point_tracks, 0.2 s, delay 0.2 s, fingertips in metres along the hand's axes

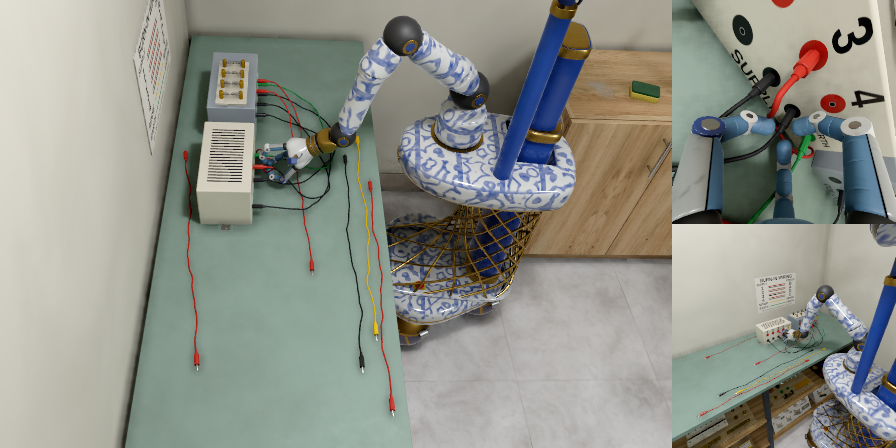R -204 -166 1906, -89 32 33, -26 -94 21, 21, tips 0 -19 133, 15 9 132, -16 9 132. Base. Camera 1397, 7 -65 -76
0: (300.5, 150.3, 1.867)
1: (265.8, 171.9, 1.901)
2: (262.4, 158.6, 1.910)
3 thumb: (0.000, -0.019, 0.133)
4 index: (0.015, 0.009, 0.132)
5 middle: (-0.016, 0.009, 0.132)
base: (0.000, 0.000, 0.000)

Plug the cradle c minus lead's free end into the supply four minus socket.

0: (302.6, 147.3, 1.858)
1: (268.7, 170.4, 1.895)
2: (264.6, 156.0, 1.905)
3 thumb: (0.000, -0.021, 0.133)
4 index: (0.016, 0.010, 0.133)
5 middle: (-0.019, 0.010, 0.133)
